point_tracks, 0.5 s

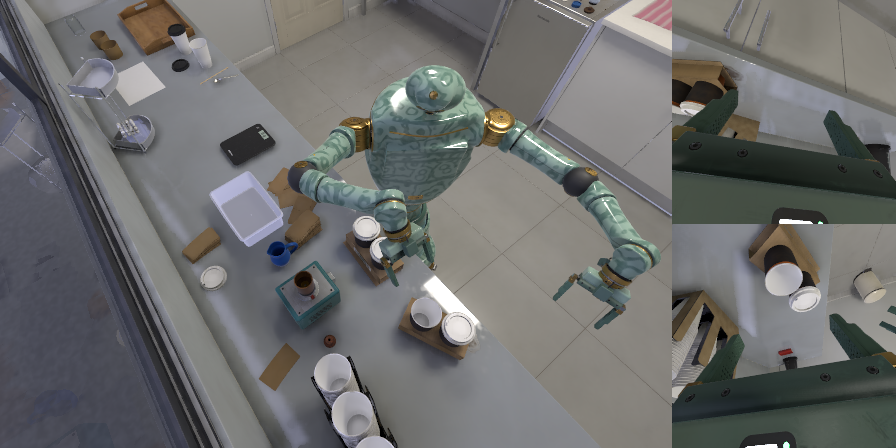R 208 124 933, 38 79 48, 84 -51 19, 110. L 690 246 981, -35 78 52, 73 57 -37, 110. Base. Camera 1199, -5 -49 -87
0: (398.8, 234.2, 0.876)
1: (392.3, 281.6, 0.921)
2: (430.2, 256.0, 0.945)
10: (608.6, 280.1, 0.919)
11: (599.6, 324.7, 0.957)
12: (554.5, 294.4, 1.005)
base: (0.000, 0.000, 0.000)

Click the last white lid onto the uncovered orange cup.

0: (399.0, 234.2, 0.876)
1: (392.6, 281.6, 0.921)
2: (430.5, 256.0, 0.945)
10: (608.7, 280.1, 0.919)
11: (599.7, 324.7, 0.957)
12: (554.6, 294.4, 1.005)
base: (0.023, 0.020, 0.093)
